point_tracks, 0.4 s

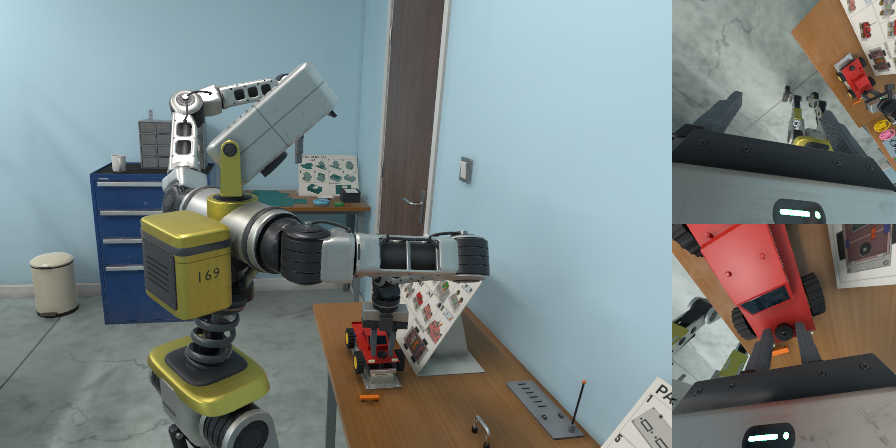R 117 320 1216, -4 96 27, 100 4 0, 32. L -152 -202 1445, -4 96 27, 69 22 -69, 110. Base. Camera 721, 4 -96 -27
0: (384.3, 306.1, 1.184)
1: (370.8, 349.1, 1.216)
2: (391.4, 350.0, 1.216)
10: (284.8, 115.1, 1.413)
11: (298.3, 158.7, 1.401)
12: (271.4, 153.2, 1.490)
base: (0.000, 0.000, 0.000)

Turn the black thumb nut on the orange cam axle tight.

0: (384.3, 306.2, 1.184)
1: (374.3, 348.1, 1.222)
2: (387.7, 351.1, 1.210)
10: (284.8, 115.1, 1.413)
11: (298.3, 158.6, 1.401)
12: (271.4, 153.2, 1.490)
